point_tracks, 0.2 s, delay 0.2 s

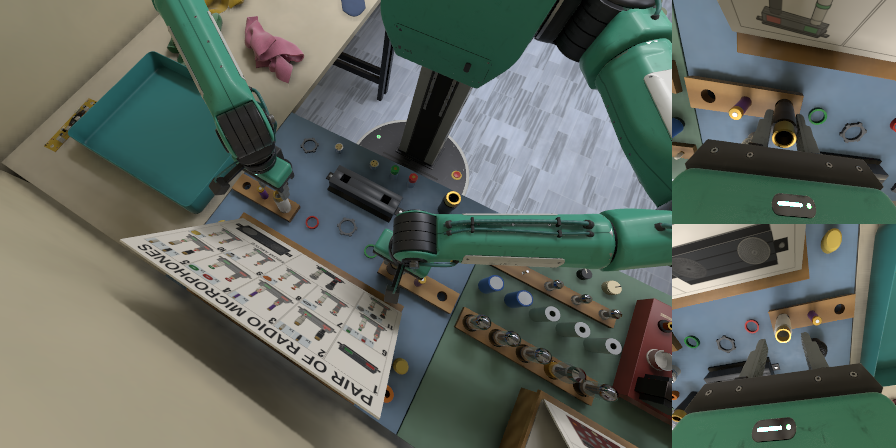R -140 -81 682, 3 33 94, -84 -50 20, 50. L 137 92 684, 4 34 94, -85 -49 21, 32. Base. Camera 745, -4 -33 -94
0: (259.1, 158.8, 0.569)
1: (285.7, 194.5, 0.675)
2: (261.0, 179.9, 0.689)
10: (404.4, 250.2, 0.571)
11: (385.2, 257.6, 0.690)
12: (405.3, 269.3, 0.679)
base: (0.000, 0.000, 0.000)

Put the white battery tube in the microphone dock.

10: (406.2, 243.9, 0.550)
11: (388.0, 253.7, 0.667)
12: (404.8, 263.4, 0.658)
